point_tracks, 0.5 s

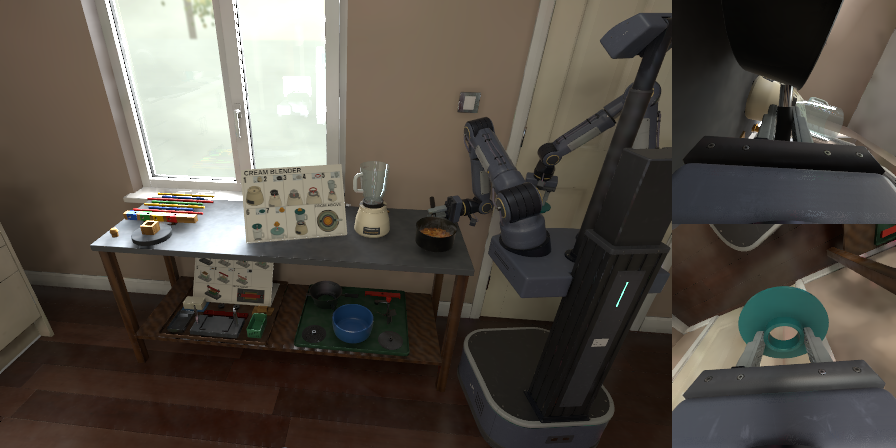R 821 -96 1561, 10 74 67, -91 -20 36, 55. L 390 -42 1550, -98 18 -9, -7 -73 -68, 20. Base. Camera 811, 0 -88 -48
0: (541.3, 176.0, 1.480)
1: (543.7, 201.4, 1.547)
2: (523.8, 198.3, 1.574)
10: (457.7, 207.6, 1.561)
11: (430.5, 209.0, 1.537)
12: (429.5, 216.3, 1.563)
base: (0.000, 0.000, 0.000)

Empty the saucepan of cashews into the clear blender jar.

0: (541.4, 176.0, 1.480)
1: (542.5, 201.1, 1.549)
2: (525.2, 198.4, 1.572)
10: (462.4, 183.5, 1.501)
11: (432.4, 185.0, 1.497)
12: (432.1, 189.1, 1.511)
